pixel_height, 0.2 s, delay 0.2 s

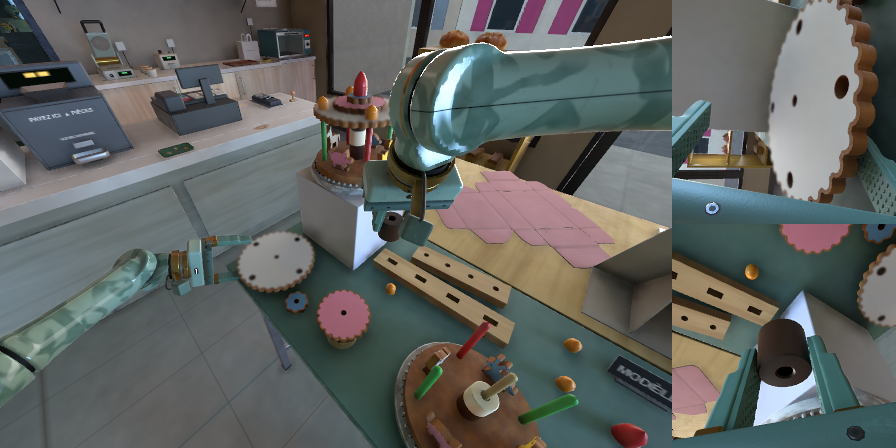R 89 253 292, -2 94 34, -100 0 -5, 37. L -228 461 397, 88 27 39, -24 96 -11, 108. Base. Head 0 41. Camera 536, 0 66 75, 100 0 0

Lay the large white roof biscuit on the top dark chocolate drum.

R390222283500500500497 L251255072500500500500 B500500500
